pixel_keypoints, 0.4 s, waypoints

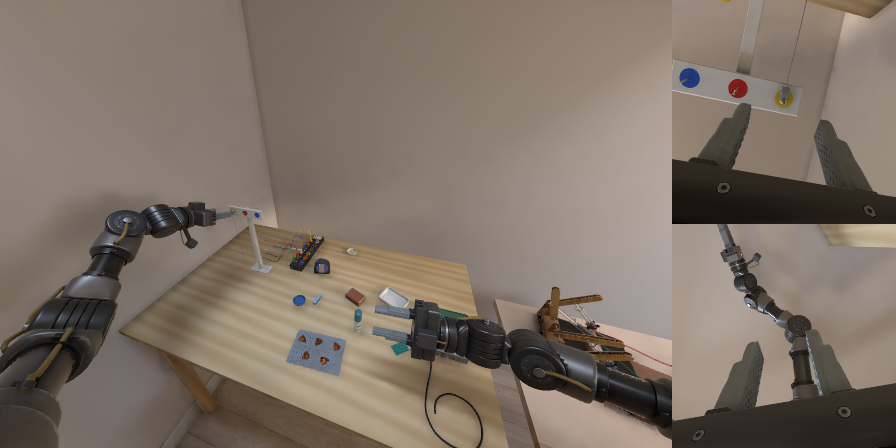R 97 218 504, -97 -10 23, -8 99 12, 40. L -423 -40 817, 30 -16 94, -95 -17 27, 59. Base. Camera 726, 0 -85 -53

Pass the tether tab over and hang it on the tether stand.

R598659500 L336499422360488436381494430 B500500500
